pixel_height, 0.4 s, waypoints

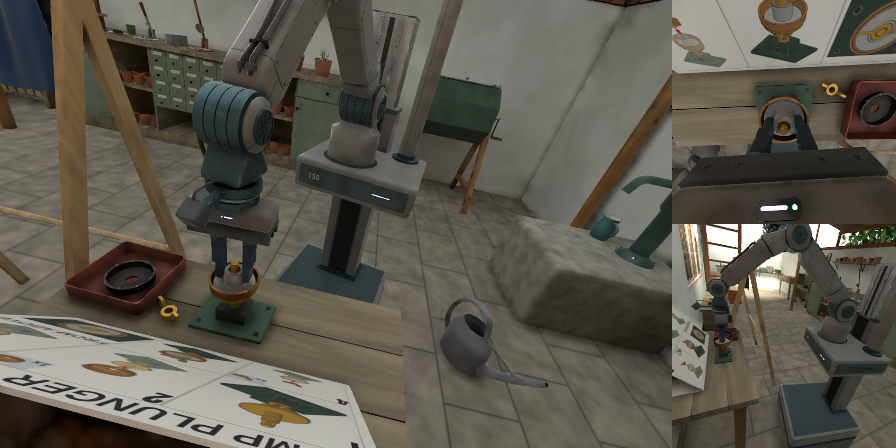R -101 318 353, 0 100 -1, -99 0 11, 29. Base. Camera 424, 9 51 85, 99 -17 0

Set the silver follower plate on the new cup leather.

R233270104500500500512 B500500500
